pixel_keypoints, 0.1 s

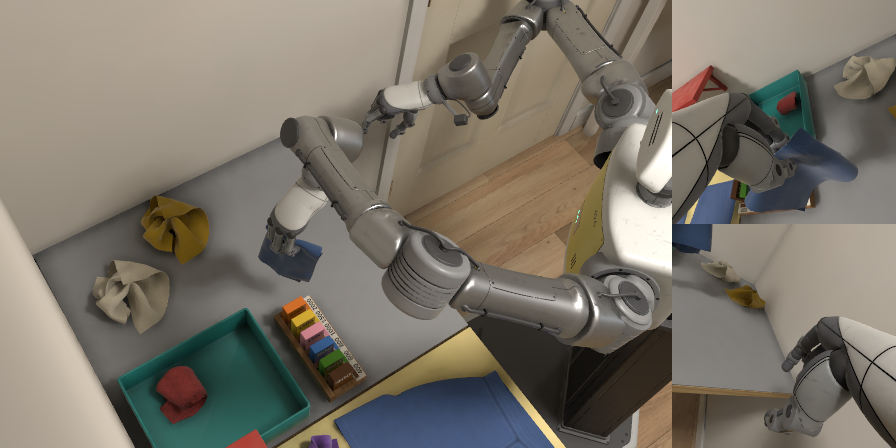R 98 -204 1762, -36 51 78, -93 -14 -34, 34, tips 13 16 134, 16 85 136, 7 47 81, -11 43 71. L -90 24 1502, -6 52 85, 61 -65 44, 1, tips 18 -47 132, 24 -63 135, 7 -64 134, -11 -60 132. Base. Camera 1504, 6 -52 -85

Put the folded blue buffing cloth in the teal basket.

R566310500555364501531358499t500500500i500500500m500500500r500500500 L449490484452537484447544486t500488495i499509497m500504498r500499500 B500500500
